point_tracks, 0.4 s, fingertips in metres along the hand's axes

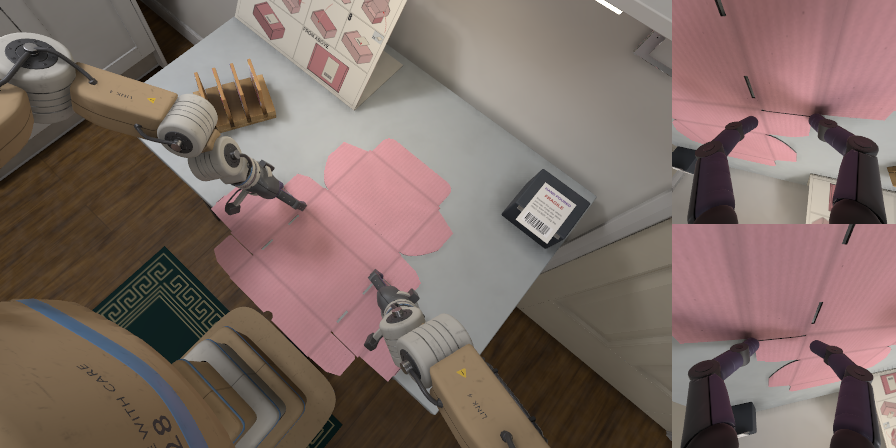R 117 133 814, 6 -13 99, -74 -67 -4, 60, tips 0 -37 145, 0 39 146. L -102 -65 876, 41 18 89, -69 -58 43, 60, tips 0 38 146, 0 -39 147. Base. Camera 1670, 4 -34 -94
0: (398.8, 309.0, 0.695)
1: (407.5, 302.0, 0.816)
2: (378.4, 275.9, 0.812)
3 thumb: (0.000, -0.037, 0.145)
4 index: (0.000, 0.039, 0.146)
10: (255.8, 177.7, 0.769)
11: (276.8, 183.2, 0.893)
12: (300.2, 203.4, 0.859)
13 thumb: (0.000, 0.038, 0.146)
14 index: (0.000, -0.039, 0.147)
base: (0.000, 0.000, 0.000)

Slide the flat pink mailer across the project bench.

0: (403.6, 313.3, 0.683)
1: (408.2, 308.1, 0.806)
2: (377.7, 278.9, 0.799)
3 thumb: (0.000, -0.044, 0.146)
10: (252.8, 176.9, 0.754)
11: (271.5, 185.0, 0.881)
12: (296.2, 208.0, 0.843)
13 thumb: (0.000, 0.043, 0.147)
